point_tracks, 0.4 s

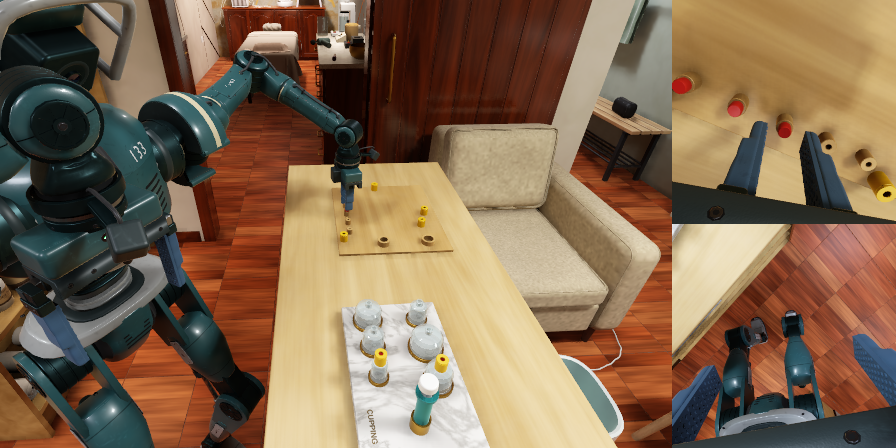R -217 90 408, 0 82 57, -48 50 -72, 110. L 31 -62 1122, -1 82 57, 28 54 -79, 29. Base. Camera 637, 0 -82 -57
0: (87.9, 212.5, 0.340)
1: (176.8, 271.7, 0.455)
2: (68.7, 354.0, 0.361)
10: (346.9, 163.8, 1.054)
11: (348.5, 205.9, 1.103)
12: (343.3, 197.5, 1.141)
base: (0.000, 0.000, 0.000)

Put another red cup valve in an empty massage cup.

0: (88.1, 212.5, 0.340)
1: (176.9, 271.7, 0.455)
2: (68.9, 354.0, 0.362)
10: (346.9, 167.8, 1.060)
11: (348.4, 209.6, 1.109)
12: (343.3, 201.0, 1.147)
